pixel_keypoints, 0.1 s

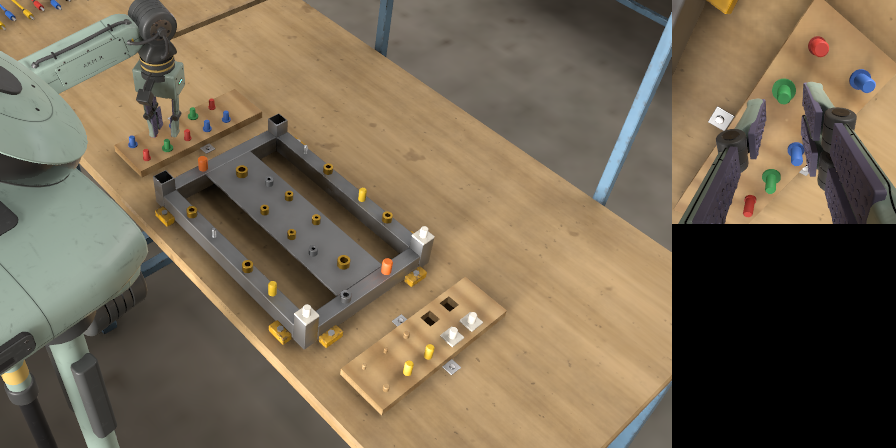R -345 -198 1612, -6 68 73, -97 -21 11, 27. Base. Camera 1146, 6 -68 -73

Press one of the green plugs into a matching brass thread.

R324280500341356500319349500 B500500500
